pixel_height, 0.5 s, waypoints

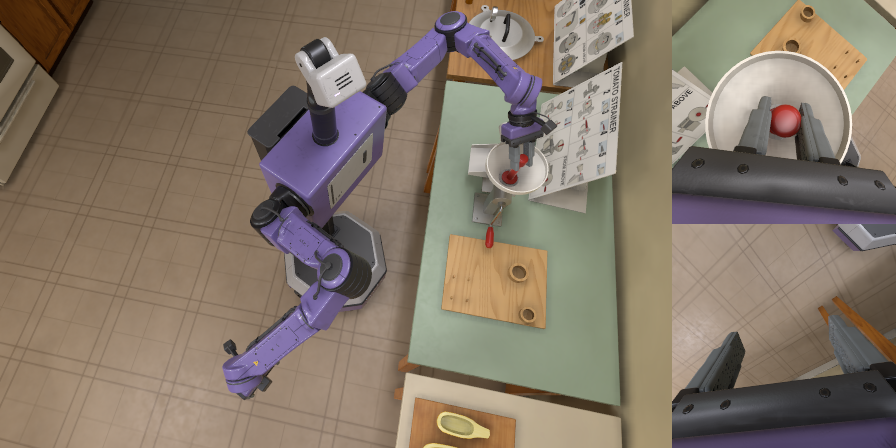R -262 1210 49, 0 100 0, 61 0 79, 94. L 464 1054 600, 18 82 -54, -95 0 -32, 30. Base. Camera 1378, -5 93 38, 100 5 0

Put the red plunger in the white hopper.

R261375168 L520163321500500500471 B500500500
